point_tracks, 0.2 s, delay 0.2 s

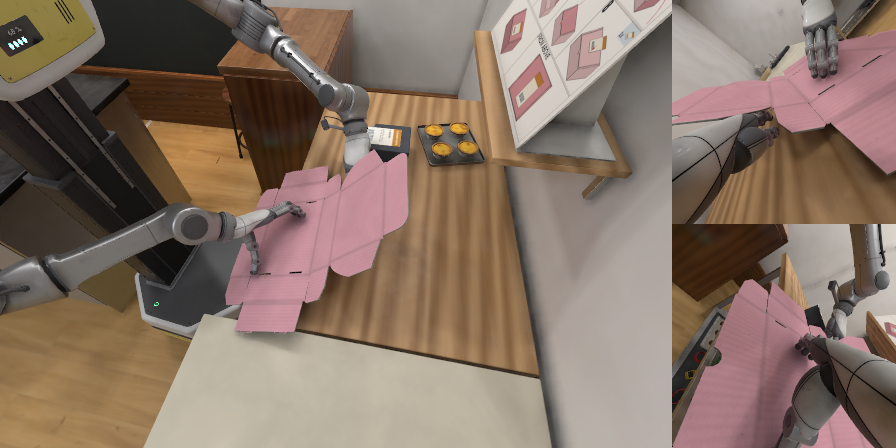R -145 55 780, 49 67 56, 55 -73 40, 104, tips 6 -39 115, 23 146 108, 5 145 110, -11 143 109. L 69 -98 856, 26 71 65, 9 -69 72, 39, tips 30 -105 101, 28 -154 105, 5 -165 110, -19 -156 105. Base. Camera 1478, -3 -58 -81
0: (247.6, 212.1, 0.713)
1: (262.4, 263.6, 0.755)
2: (292.7, 226.6, 0.805)
3: (0.006, -0.039, 0.115)
4: (0.023, 0.146, 0.108)
5: (0.005, 0.145, 0.110)
6: (-0.011, 0.143, 0.109)
10: (349.6, 151.1, 0.779)
11: (359.9, 182.0, 0.878)
12: (359.2, 194.7, 0.835)
13: (0.030, -0.105, 0.101)
14: (0.028, -0.154, 0.105)
15: (0.005, -0.165, 0.110)
16: (-0.019, -0.156, 0.105)
base: (0.000, 0.000, 0.000)

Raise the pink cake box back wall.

0: (250.8, 213.0, 0.720)
1: (262.9, 265.1, 0.758)
2: (294.2, 229.8, 0.811)
4: (0.026, 0.139, 0.115)
5: (0.007, 0.141, 0.115)
6: (-0.011, 0.144, 0.109)
10: (349.1, 150.0, 0.778)
11: (359.4, 181.4, 0.877)
12: (358.3, 194.0, 0.834)
14: (0.029, -0.155, 0.105)
15: (0.005, -0.166, 0.110)
